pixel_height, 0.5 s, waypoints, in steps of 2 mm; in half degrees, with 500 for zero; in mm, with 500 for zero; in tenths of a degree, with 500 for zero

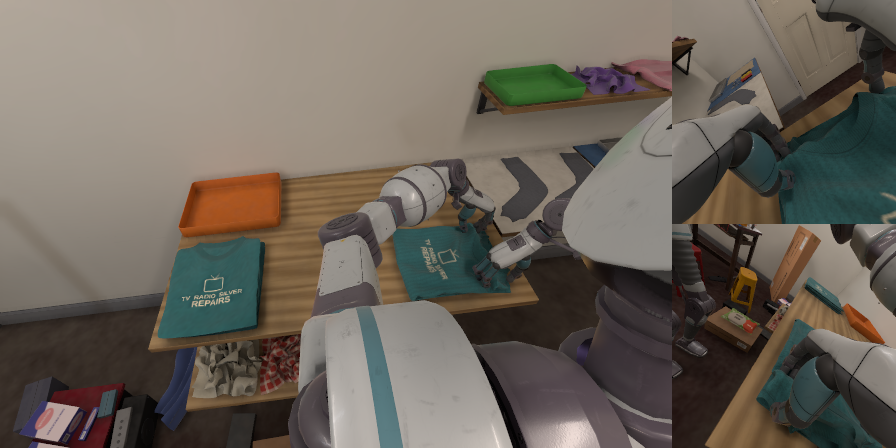R 417 849 594, 1 100 1, -100 1 -10, 50, tips 21 23 153, 30 93 155, 6 94 154. L 399 850 806, -1 100 0, -100 -1 -9, 24, tips 22 -35 153, 30 -79 154, 6 -80 154. Base. Camera 1660, -5 71 71, 100 6 0

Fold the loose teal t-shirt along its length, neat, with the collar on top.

R501275410499500500501t500499500i500500500m500500500 L474224410500500500502t500501500i500497500m500499500
